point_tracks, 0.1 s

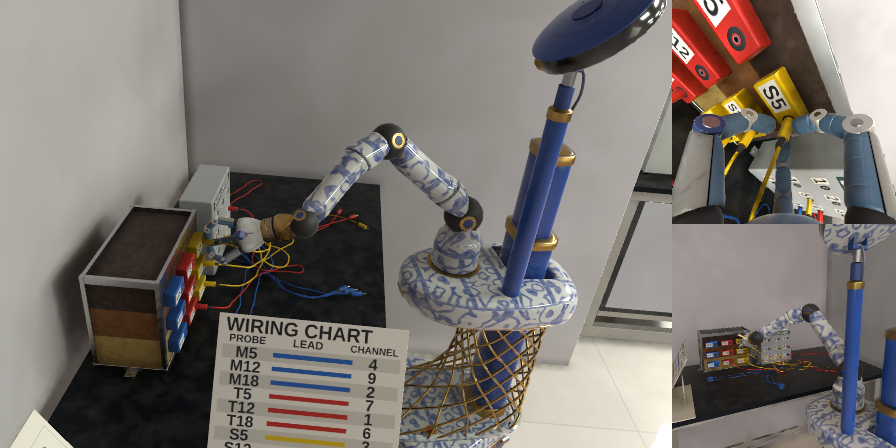R -321 48 1478, -97 20 15, -10 -86 51, 22, tips 0 -19 132, 16 9 131, -18 9 132. Base. Camera 990, 7 -86 -50
0: (251.8, 232.7, 1.460)
1: (206.2, 249.5, 1.467)
2: (206.4, 234.9, 1.488)
3: (0.000, -0.019, 0.132)
4: (0.016, 0.009, 0.131)
5: (-0.018, 0.009, 0.132)
base: (0.000, 0.000, 0.000)

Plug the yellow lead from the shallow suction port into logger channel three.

0: (251.8, 232.7, 1.459)
1: (206.2, 250.0, 1.466)
2: (206.4, 234.5, 1.488)
3: (0.000, -0.021, 0.132)
4: (0.017, 0.010, 0.132)
5: (-0.018, 0.010, 0.133)
